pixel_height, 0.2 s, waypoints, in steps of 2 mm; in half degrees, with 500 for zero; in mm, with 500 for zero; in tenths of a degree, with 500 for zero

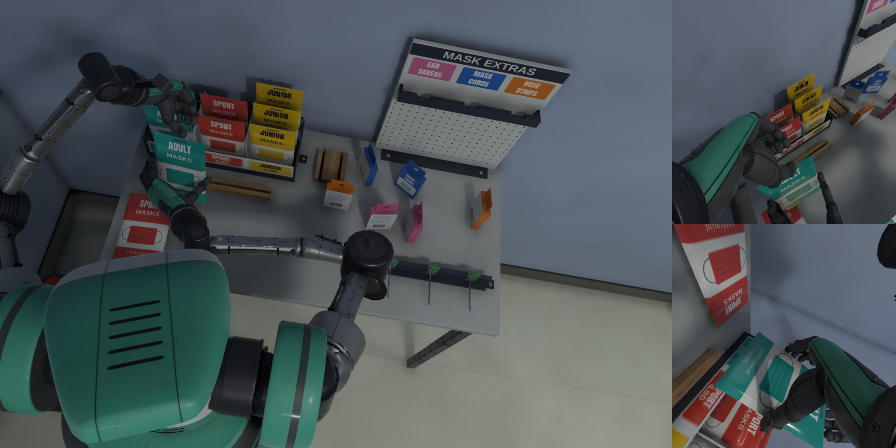R -207 1076 570, 19 36 91, -98 7 18, 96, tips 15 -13 122, 21 108 123, 4 108 124, -12 106 121, -28 102 103. L -184 950 620, 33 90 -27, -32 -17 -93, 21, tips 16 -29 124, 21 -65 125, 4 -65 125, -13 -65 122, -27 -67 109. Base. Camera 2043, 12 91 40, 99 -13 0

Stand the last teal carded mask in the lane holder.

R179175483501500501495t499516503i500489503m500497500r500496501l500500500 L186124546500500500499t500500500i500500500l500500500 B500500500
